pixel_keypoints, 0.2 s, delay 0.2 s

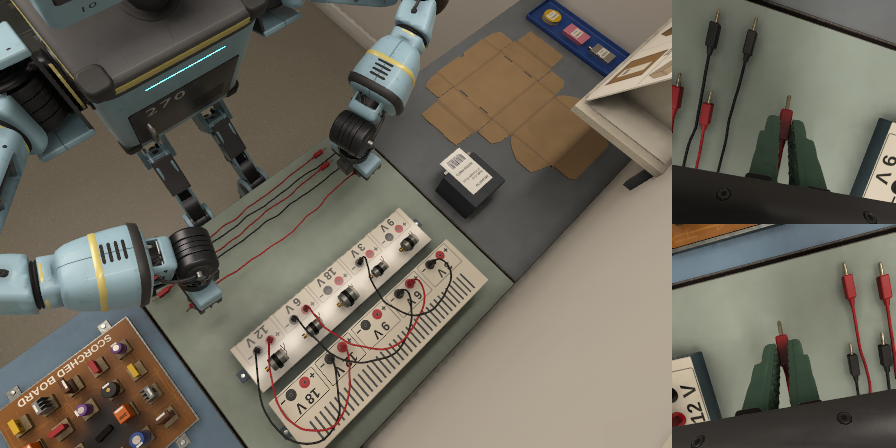R -292 158 823, -27 52 81, -66 -71 24, 10. L 53 -134 970, 10 20 97, 71 67 -21, 10. Base. Camera 923, 7 -38 -92

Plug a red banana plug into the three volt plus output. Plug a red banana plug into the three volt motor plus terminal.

R365589443384615469378603467 L551369473543418469536410467 B500500500
